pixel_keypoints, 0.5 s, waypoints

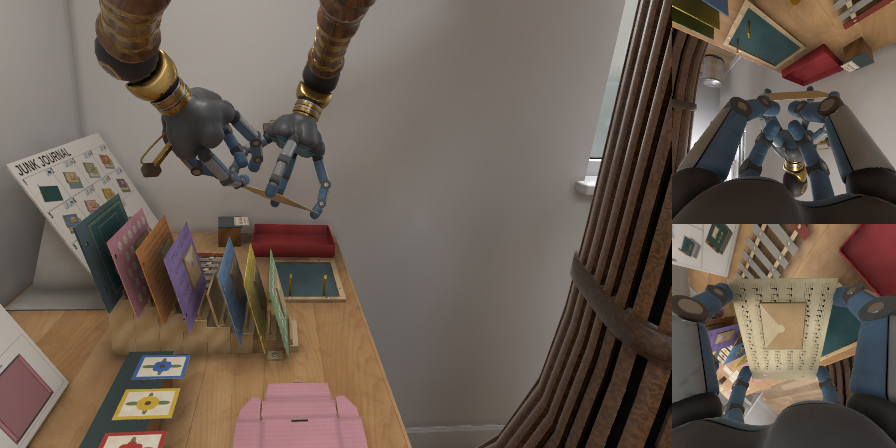R -131 -61 983, -35 93 -8, 93 36 7, 171, tips 0 -98 180, 93 0 179, 2 93 179, -94 -1 179. L -177 -102 863, 40 49 77, -90 38 23, 25, tips 0 22 179, 22 0 178, 0 -22 179, -23 0 179. Base. Camera 434, 6 -95 -30

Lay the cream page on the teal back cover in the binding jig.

R471421470427487546498519464t500504501i493496501m494492501r508505501 L397356444409454420434452409t500500500i501500500m500500500r500500500 B500500500
